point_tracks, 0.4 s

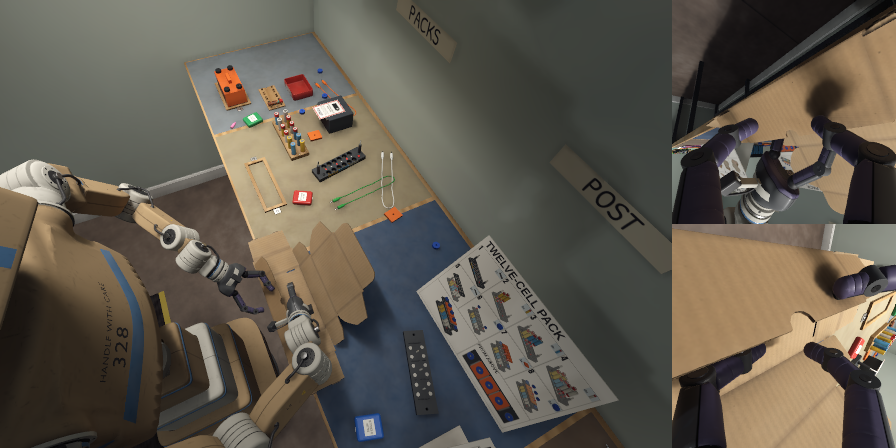R -123 217 1010, -19 -21 96, -31 -91 -26, 36, tips 0 -26 145, 0 27 147. L -209 218 980, 69 56 46, 34 -81 48, 51, tips 0 34 146, 0 -33 147. Base. Camera 1869, 3 -50 -86
0: (297.7, 313.6, 0.895)
1: (297.6, 302.7, 1.018)
2: (291.3, 286.8, 1.003)
3: (0.000, -0.026, 0.145)
4: (0.000, 0.027, 0.147)
10: (229.6, 277.3, 0.925)
11: (269.0, 286.5, 0.997)
12: (258.3, 308.5, 0.963)
13: (0.000, 0.034, 0.146)
14: (0.000, -0.033, 0.147)
base: (0.000, 0.000, 0.000)

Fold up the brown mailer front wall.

0: (297.5, 315.0, 0.899)
1: (298.3, 306.8, 1.024)
2: (290.1, 285.9, 1.005)
3: (0.000, -0.044, 0.147)
4: (0.000, 0.028, 0.147)
10: (213.3, 280.9, 0.918)
11: (255.7, 289.6, 0.983)
12: (243.3, 313.4, 0.947)
13: (0.000, 0.038, 0.147)
